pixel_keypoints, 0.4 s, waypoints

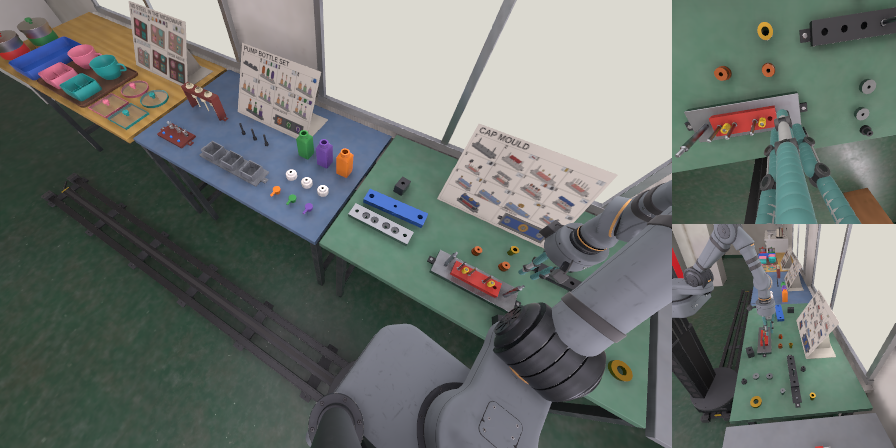R 556 135 774, 1 48 88, 100 -4 1, 21. Base. Head 40 60. Camera 891, 0 -50 -87

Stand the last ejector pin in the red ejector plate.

R779556515736576517751577512 B500500500
